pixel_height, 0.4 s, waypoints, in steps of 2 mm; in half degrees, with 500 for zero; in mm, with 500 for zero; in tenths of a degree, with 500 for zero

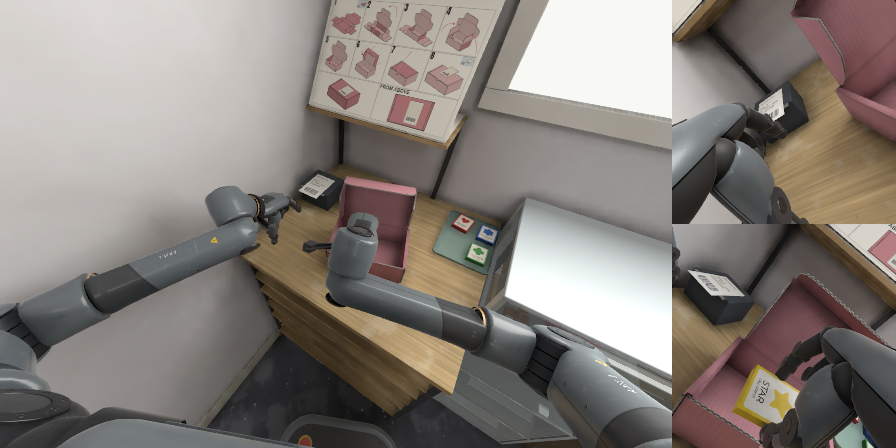R 55 499 407, 7 96 26, 26 -27 93, 30, tips 16 14 123, 26 77 125, 6 45 63, -13 42 57. L -144 513 482, 7 98 16, -39 18 -90, 71, tips 17 13 122, 29 -105 124, 6 -44 74, -13 -40 67. Base. Camera 1376, 0 73 68, 100 0 0

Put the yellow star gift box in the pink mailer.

R352239438500500500485t503510499i499490498m500500501r500501499 L284222431500500500499t500500500i499500500m500500500r500500500 B500500500
